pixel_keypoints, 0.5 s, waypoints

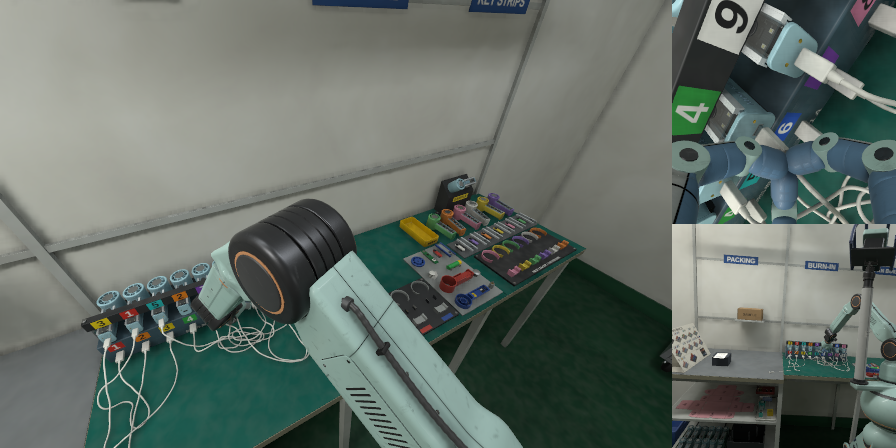R -308 230 763, -27 26 93, 35 92 -15, 0, tips 0 -5 130, 8 5 132, -8 5 132. Base. Camera 731, 0 -81 -59

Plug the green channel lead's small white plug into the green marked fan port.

R389612511394608509395614510t500507495i486492489m514492488 B500500500
